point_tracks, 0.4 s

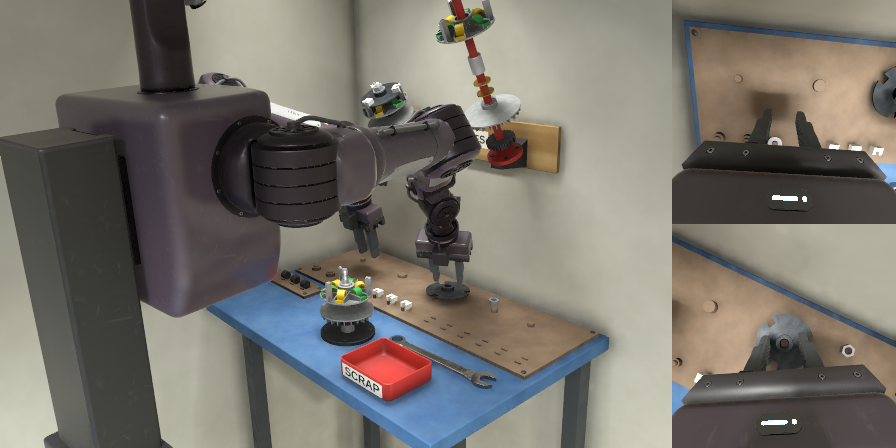R 246 114 1443, 20 73 65, 93 7 -37, 41. L 78 61 1563, 22 88 43, 62 22 -76, 34. Base. Camera 1472, -5 -95 -31
0: (441.9, 235.5, 1.365)
1: (433.5, 273.6, 1.454)
2: (460.9, 276.3, 1.432)
10: (357.5, 203.9, 1.511)
11: (375.2, 251.7, 1.542)
12: (360.4, 246.1, 1.583)
base: (0.000, 0.000, 0.000)

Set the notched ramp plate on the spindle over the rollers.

0: (441.5, 242.2, 1.369)
1: (433.2, 279.7, 1.459)
2: (460.5, 282.5, 1.436)
10: (357.5, 203.8, 1.511)
11: (375.2, 251.6, 1.542)
12: (360.3, 246.1, 1.583)
